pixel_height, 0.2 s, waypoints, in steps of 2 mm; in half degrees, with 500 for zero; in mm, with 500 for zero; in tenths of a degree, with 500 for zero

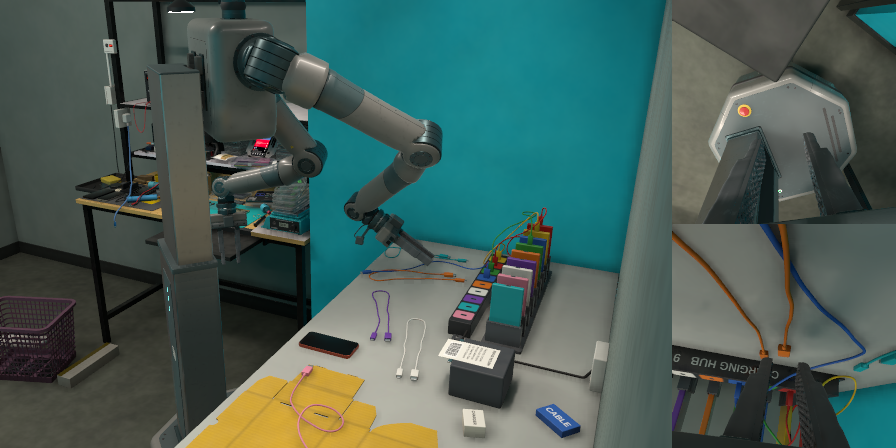R 271 734 1696, 80 56 -23, 28 0 96, 25. L -369 869 1996, 6 97 -23, 97 0 26, 40. Base. Camera 1605, 0 35 94, 100 0 0

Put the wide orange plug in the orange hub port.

R435260432 L230259368500501499500 B500500500
